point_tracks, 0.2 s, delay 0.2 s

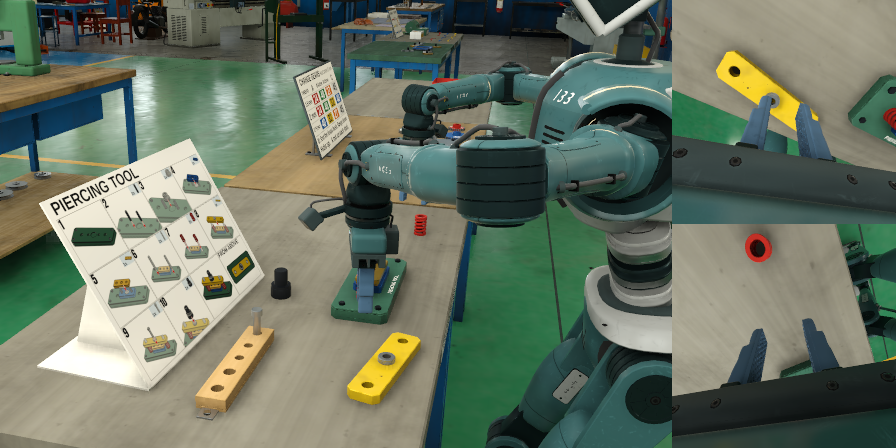R 169 -59 1530, -2 94 34, 88 18 -45, 40. L 43 111 1051, -2 94 33, -2 -33 94, 28. Base. Camera 574, 3 -94 -34
0: (416.6, 141.3, 1.489)
1: (400.3, 193.4, 1.543)
2: (426.2, 198.0, 1.516)
10: (366.3, 221.8, 1.011)
11: (362.8, 291.1, 1.073)
12: (364.7, 305.2, 1.028)
base: (0.000, 0.000, 0.000)

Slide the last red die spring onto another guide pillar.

0: (418.8, 143.0, 1.509)
1: (401.1, 194.4, 1.563)
2: (429.9, 198.9, 1.537)
10: (363.2, 226.8, 0.991)
11: (359.2, 292.1, 1.070)
12: (362.4, 317.1, 0.993)
base: (0.000, 0.000, -0.001)
